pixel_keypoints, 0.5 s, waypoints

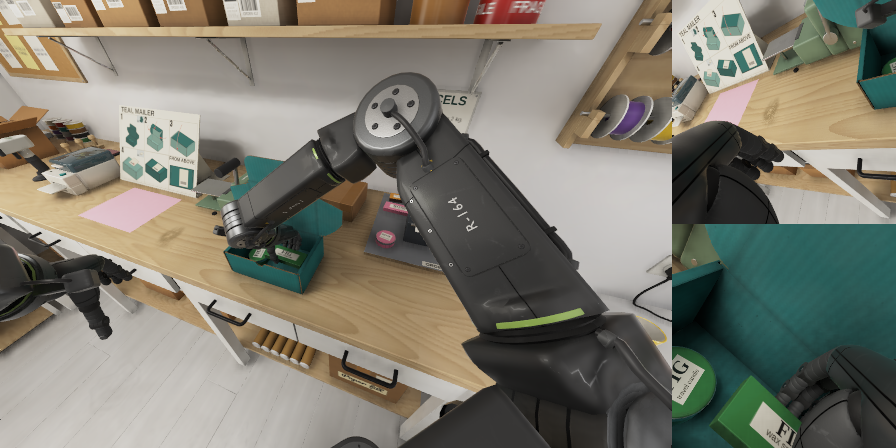R -140 73 581, 0 77 64, 34 -61 72, 37, tips 13 13 105, 18 62 105, 4 62 106, -10 62 102, -23 58 92. L -337 118 340, 0 76 65, 41 59 -70, 81, tips 13 10 103, 18 -89 104, 3 -90 105, -11 -90 102, -24 -88 86. Base. Head -24 40. Camera 1346, 0 -76 -65

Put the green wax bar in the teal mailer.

R440504546444562551452546530t500515498i500493499m500495499r500498499l500500500 L214532497269660498288577498 B500500500 E501500
